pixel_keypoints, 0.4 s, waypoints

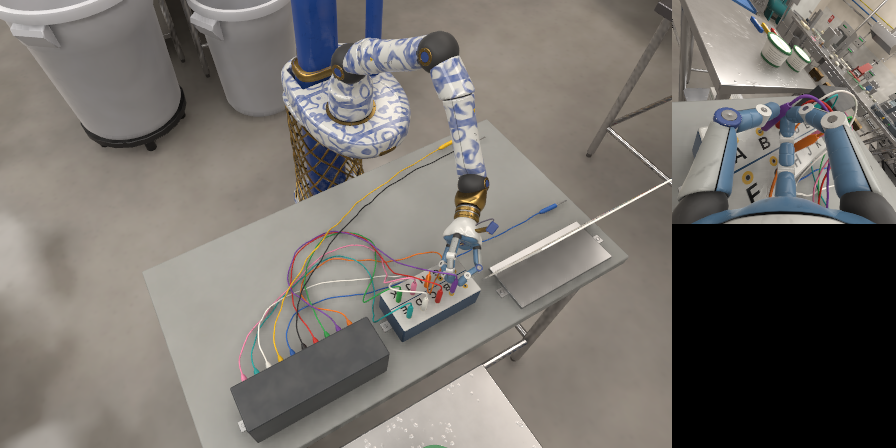R 272 127 1105, -28 90 -35, -96 -27 8, 5, tips 0 -14 145, 6 7 143, -4 7 142. Base. Camera 2007, -4 -56 -83

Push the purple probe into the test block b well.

R624517512622590516607583517t500519489i480485483m519485483 B500500500
